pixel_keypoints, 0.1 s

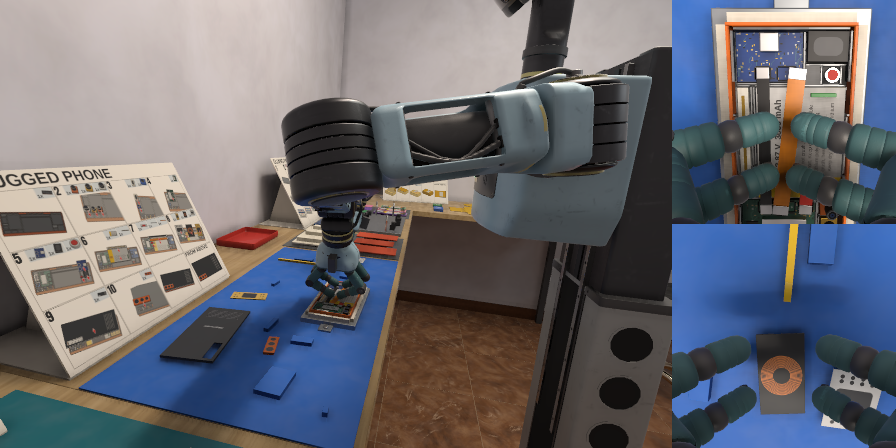R 1 81 1000, -32 92 23, 11 -20 97, 35, tips 19 -26 110, 19 25 110, -19 26 110, -19 -26 110. L 5 150 779, 1 88 47, 97 11 -22, 6, tips 19 11 109, 19 -11 109, -19 -11 109, -19 9 108. Base. Camera 326, 6 -98 -21

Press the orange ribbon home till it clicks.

R514482500498548496500538504t500499500i500501500m500500500r500500500 L501533500509607499494603501t500500501i500500500m500499500r500503502 B500500500
